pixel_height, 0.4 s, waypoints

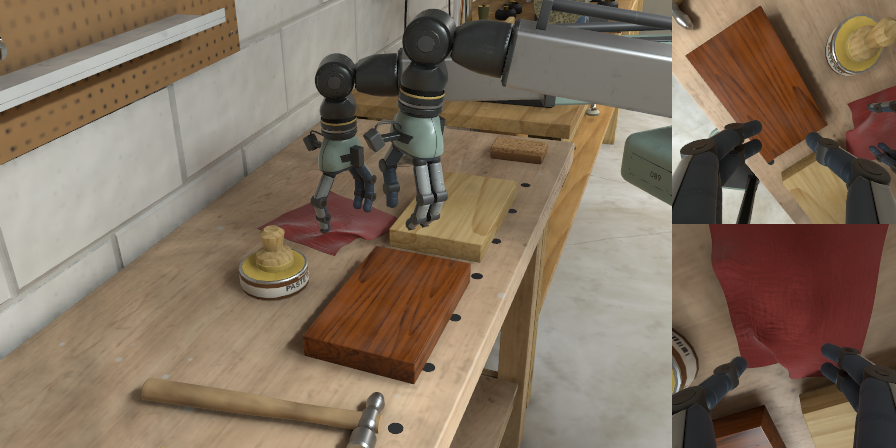R -15 567 1103, 1 100 1, 66 -1 75, 81, tips 0 -50 146, 12 48 147, -12 49 147. L 76 462 906, -13 99 2, -49 -8 87, 48, tips 0 33 146, 12 -32 147, -12 -32 147. Camera 615, -2 47 88, 100 5 0

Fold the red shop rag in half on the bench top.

R344227020501499500501t500500500i500500500m500500500 L404207154500500500501t500500500m500500500
